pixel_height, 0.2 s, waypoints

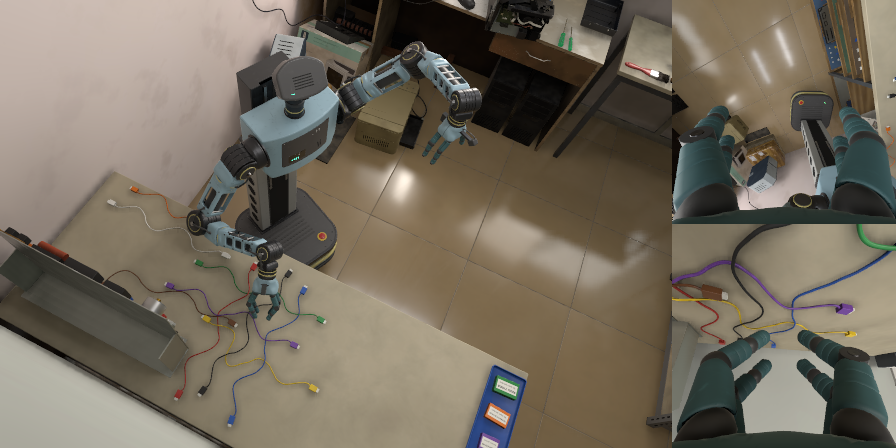R -108 1622 493, -8 71 -70, 99 0 -11, 28, tips 19 -22 131, 19 22 131, -19 22 131, -19 -22 131. L 457 1269 949, 0 100 0, -78 0 -63, 112, tips 19 66 131, 19 -66 131, -19 -66 131, -19 66 131. Base. Camera 1730, 8 89 46, 100 -8 0

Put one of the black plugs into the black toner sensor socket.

R254321107499509501501t500500500i500500500m500500500r500500500 L443146461 B500500500
